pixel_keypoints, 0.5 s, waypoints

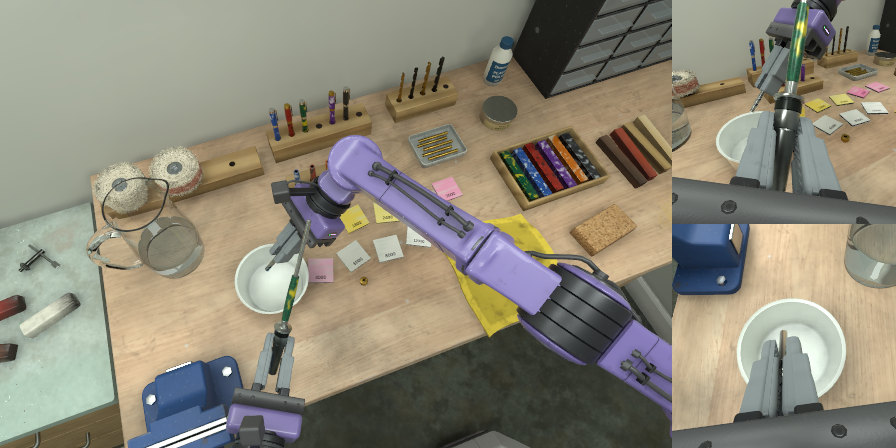R -93 49 742, -58 65 50, -52 -76 39, 7. L -84 179 641, 11 -81 57, 97 22 12, 19. Camera 818, -2 -45 -89

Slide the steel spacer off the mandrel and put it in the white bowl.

R482492554448564551443551547 L425812499449682497435677501
